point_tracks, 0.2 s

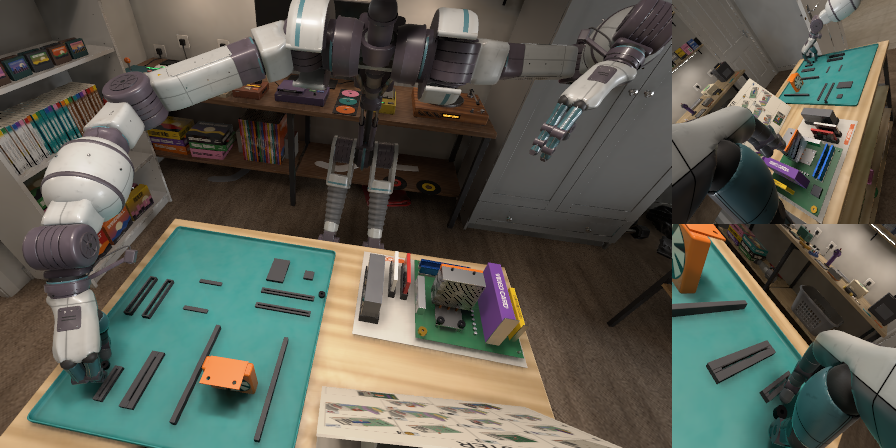R -475 283 639, -15 76 64, 28 65 -71, 11, tips 21 35 153, 23 80 155, 8 54 93. L 496 -188 715, -7 74 67, 75 -41 53, 119, tips 21 12 152, 34 -127 155, 9 -129 155. Base. Camera 694, 7 -74 -67
0: (79.0, 330.6, 0.563)
1: (102.8, 355.1, 0.650)
2: (99.1, 370.0, 0.628)
3: (0.021, 0.035, 0.153)
4: (0.023, 0.080, 0.155)
5: (0.008, 0.054, 0.093)
10: (585.2, 85.8, 0.635)
11: (564.6, 132.4, 0.751)
12: (541.0, 148.9, 0.678)
13: (0.021, 0.012, 0.152)
14: (0.034, -0.127, 0.155)
15: (0.009, -0.129, 0.155)
base: (0.000, 0.000, 0.000)

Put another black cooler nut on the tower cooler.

0: (79.1, 330.3, 0.564)
1: (102.8, 355.2, 0.651)
2: (99.0, 369.9, 0.629)
4: (0.023, 0.081, 0.155)
10: (585.1, 85.6, 0.635)
11: (564.5, 132.4, 0.752)
12: (540.9, 148.7, 0.679)
13: (0.022, 0.012, 0.153)
14: (0.034, -0.128, 0.155)
